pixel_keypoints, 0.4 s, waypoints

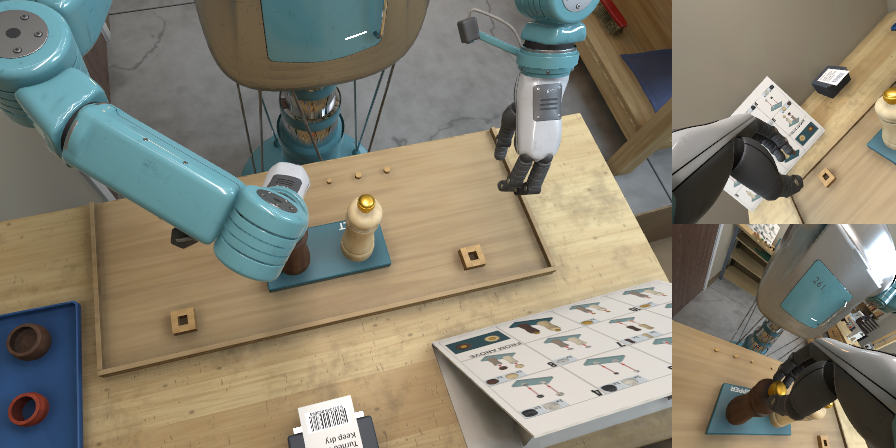R -69 -7 675, -4 41 91, 22 -89 41, 19, tips 15 30 124, 24 63 126, 6 64 125. L 228 -76 669, -4 41 91, -13 -91 40, 31, tips 15 -24 124, 24 -70 125, 7 -70 125. Base. Camera 819, 4 -41 -91

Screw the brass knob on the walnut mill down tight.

R443425500443499507453483494t501515495i499492497m500493497 L705333500663388501673441499t501500500i500500500m500500500 B500500500
